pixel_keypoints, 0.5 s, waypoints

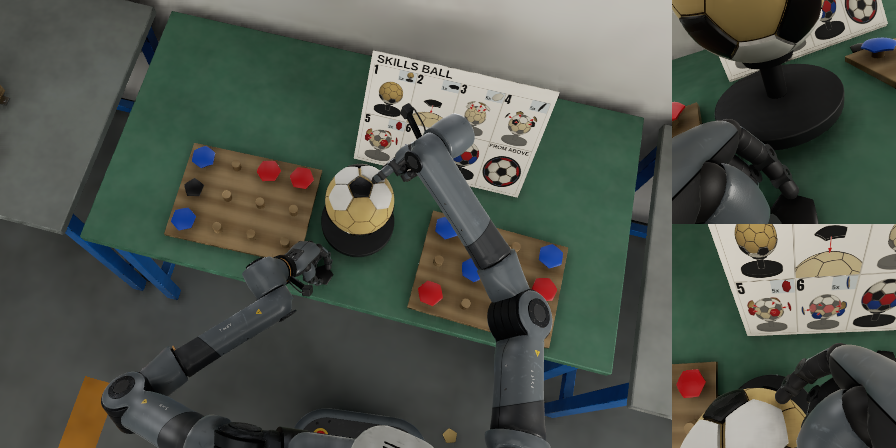R 104 -106 1421, -72 49 48, 41 -26 88, 40, tips 17 8 123, 27 85 125, 6 44 75, -13 40 66. L -34 113 1582, 36 47 81, -33 87 -36, 13, tips 17 -25 124, 25 -64 125, 6 -44 68, -13 -42 61. Base. Camera 2334, 0 -33 -95

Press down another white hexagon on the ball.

R589380499541429502549422498t500501501i501500500m500500500r500500499 L465536501484575502486563499t501497500i500503499m500500499r500500500 B500500500
